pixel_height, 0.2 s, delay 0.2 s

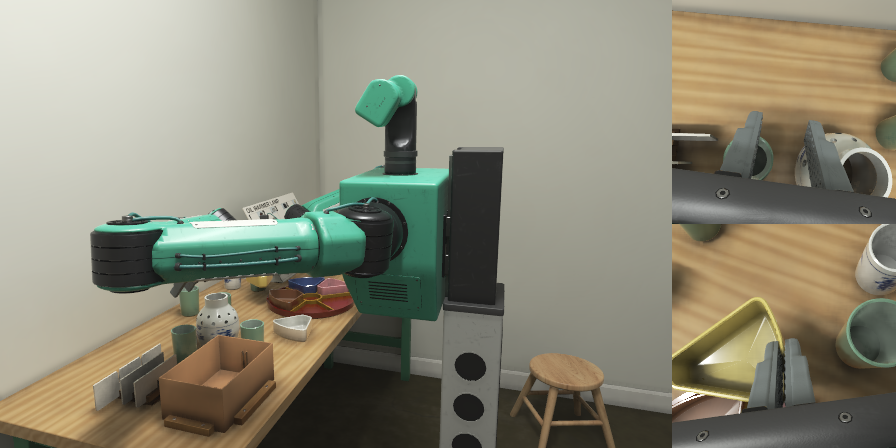R -245 465 1558, -59 80 -11, -20 0 98, 4. L -374 389 1154, -57 77 29, 45 -1 89, 36. Base. Camera 559, 0 20 98, 100 1 0

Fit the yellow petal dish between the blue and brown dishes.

R267268097500464500496 L182287171 B500500500
